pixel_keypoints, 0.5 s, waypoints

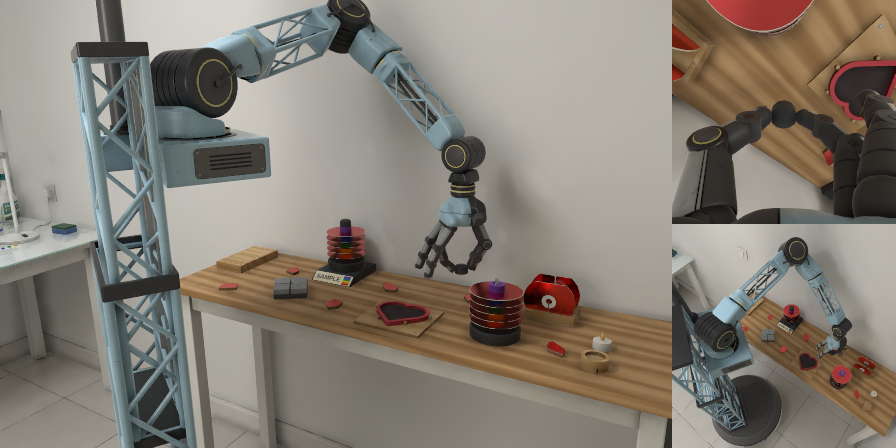R 318 99 1438, 4 96 26, -99 7 -12, 28, tips 0 -27 175, 30 95 177, 0 25 178, -30 101 174. Camera 1403, -3 -97 -25

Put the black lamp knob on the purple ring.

R636478460639547466631553454t500506498i500500500m500488497r500494503
